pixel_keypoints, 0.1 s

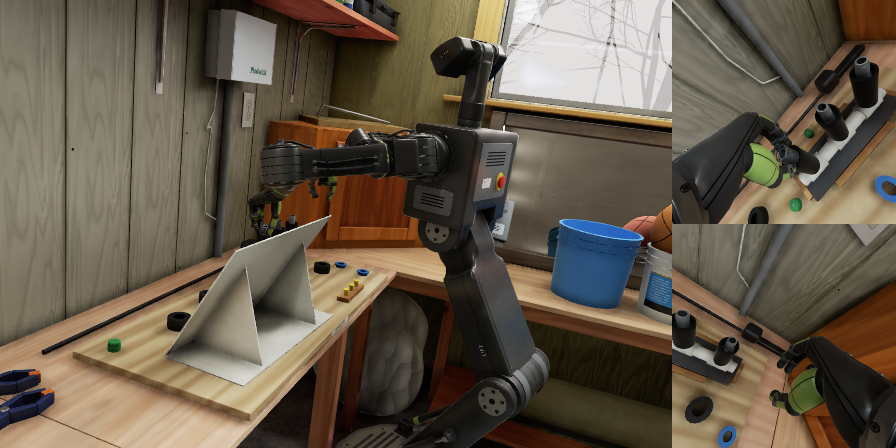R -46 -95 1770, -12 96 24, -88 -22 42, 35, tips 15 22 124, 24 72 126, 6 72 126, -10 40 66, -22 39 60. L -206 15 1539, -13 96 24, 77 25 -58, 23, tips 14 -29 124, 23 -66 125, 6 -66 125, -10 -41 59, -22 -41 54. Base. Camera 584, 12 -96 -24

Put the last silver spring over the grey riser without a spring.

R489403500491458501479454499t500500500i500500500m500500500r500500500l501501499 L432446500434509498422502502t500504500i500495500m500496500r500501501l500500500 B500500500
